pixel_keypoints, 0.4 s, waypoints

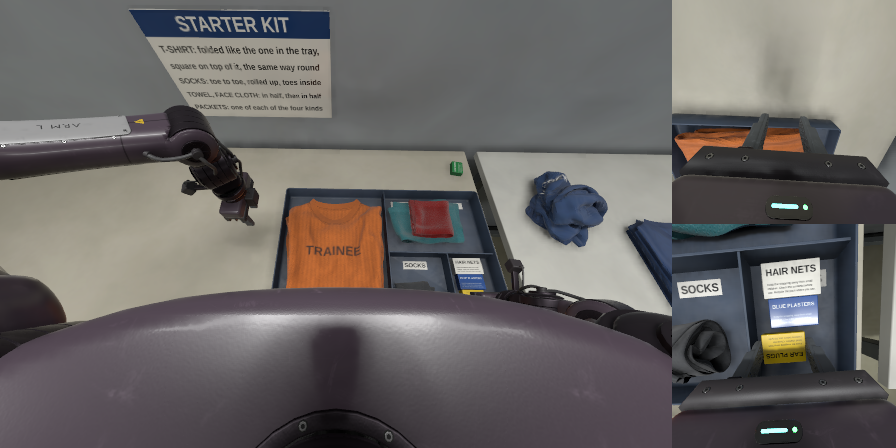R 384 203 618, 0 19 98, 100 1 0, 59. L -236 -29 625, -1 38 92, 3 -92 38, 44. Base. Head 0 63. Camera 694, 0 -45 -89

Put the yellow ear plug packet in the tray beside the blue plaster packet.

R667619518622608514647608514 L397450500 B500500500 E500500
